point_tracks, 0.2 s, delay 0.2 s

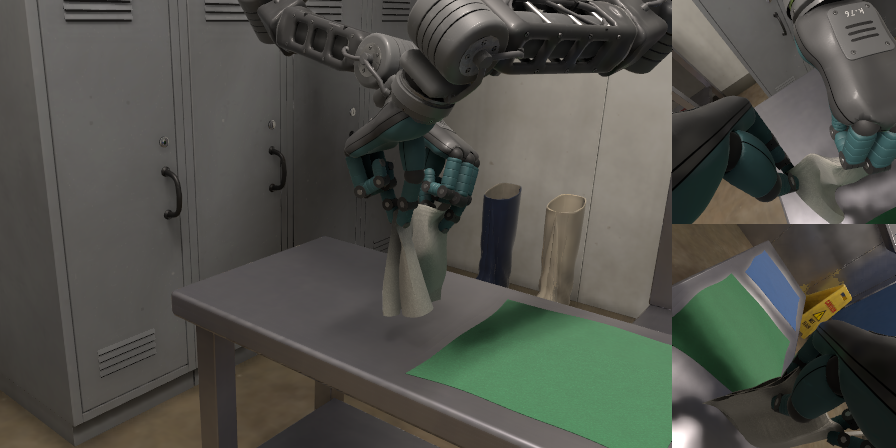R 125 -4 824, -18 98 -2, 75 12 -65, 0, tips 15 39 124, 16 57 125, 7 44 72, -10 40 65. L 66 -12 766, 10 95 31, 75 13 -65, 0, tips 15 -34 125, 17 -48 125, 6 -45 63, -10 -43 56. Camera 831, 2 -95 -30
0: (453.3, 124.0, 0.827)
1: (429.6, 218.9, 0.831)
2: (443.3, 220.8, 0.818)
3: (0.015, 0.039, 0.124)
4: (0.016, 0.057, 0.125)
5: (0.007, 0.044, 0.072)
6: (-0.010, 0.040, 0.065)
10: (383.7, 107.3, 0.729)
11: (399.5, 213.4, 0.759)
12: (385.4, 211.3, 0.772)
13: (0.015, -0.034, 0.125)
14: (0.017, -0.048, 0.125)
15: (0.006, -0.045, 0.063)
16: (-0.010, -0.043, 0.056)

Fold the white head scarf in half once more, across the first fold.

0: (463.9, 136.5, 0.853)
1: (423.2, 219.3, 0.832)
2: (436.8, 221.9, 0.819)
4: (0.015, 0.056, 0.125)
5: (0.007, 0.044, 0.073)
10: (387.6, 86.8, 0.727)
11: (399.0, 193.8, 0.761)
12: (385.0, 191.3, 0.774)
13: (0.017, -0.055, 0.118)
14: (0.020, -0.031, 0.117)
15: (0.006, -0.044, 0.063)
16: (-0.010, -0.042, 0.056)
